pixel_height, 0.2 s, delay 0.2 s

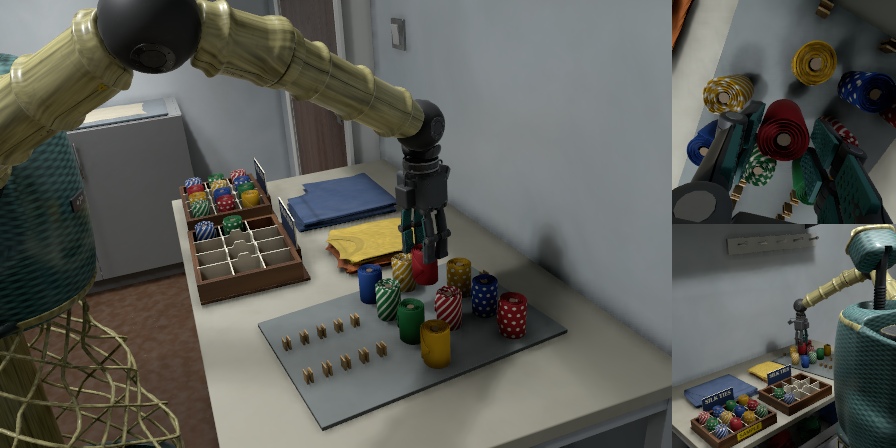R 118 497 976, 1 100 -1, 54 -1 -84, 48. Base. Camera 630, -4 41 91, 100 9 0

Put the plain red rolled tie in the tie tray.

R381202210500478500497 B500500500
